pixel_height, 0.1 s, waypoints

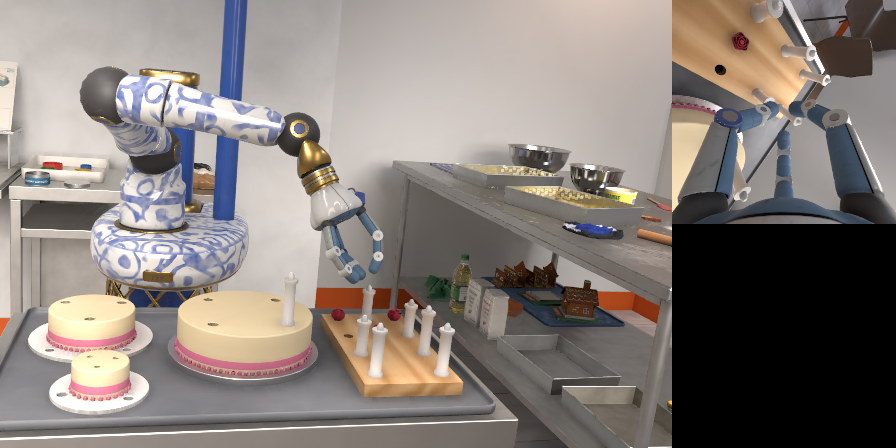R 74 318 1122, 51 81 -28, 34 -49 -81, 28, tips 0 -16 146, 13 7 147, -31 18 147. Base. Camera 480, 2 21 98, 100 -9 0

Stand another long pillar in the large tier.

R374272156499490498499i500500500m499501499 B500500500
